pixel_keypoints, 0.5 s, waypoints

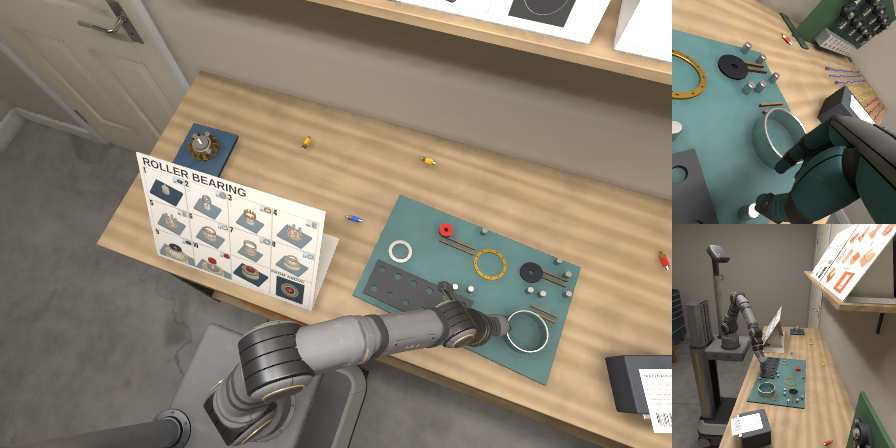R 310 219 875, 5 36 93, 100 -4 -4, 14, tips 12 21 105, 13 58 105, 6 36 62. Base. Camera 1871, -5 -36 -93

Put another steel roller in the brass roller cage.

R655659550631669544644669544t500499500i500500500m500500500 B500500500
